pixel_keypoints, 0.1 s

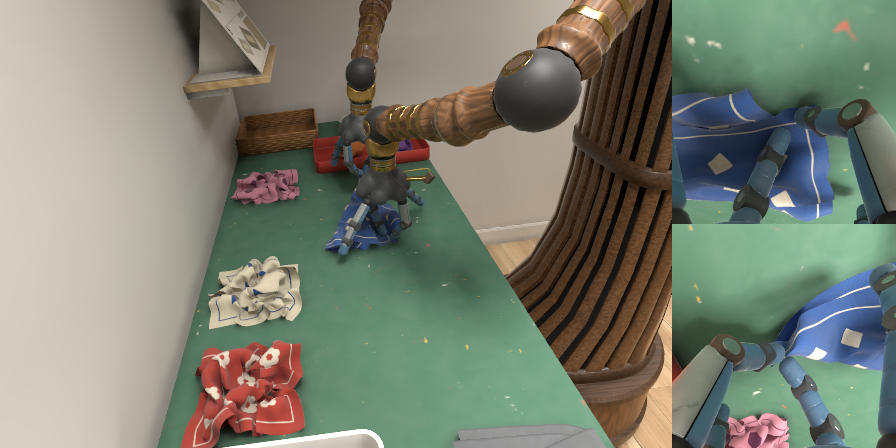R 76 -152 1315, 4 85 52, -72 39 -58, 0, tips 0 -12 176, 116 0 177, 0 7 173, -116 0 177. L 123 17 1138, 8 84 54, 69 35 -64, 13, tips 0 29 179, 146 0 157, 0 -4 180, -146 0 157. Base. Camera 644, -10 -84 -52

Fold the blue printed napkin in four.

R524363500t500513491i500500500m500484489r500500500 L546449501550512506544508498t500491496i498500502m500511493r501500502 B500500500
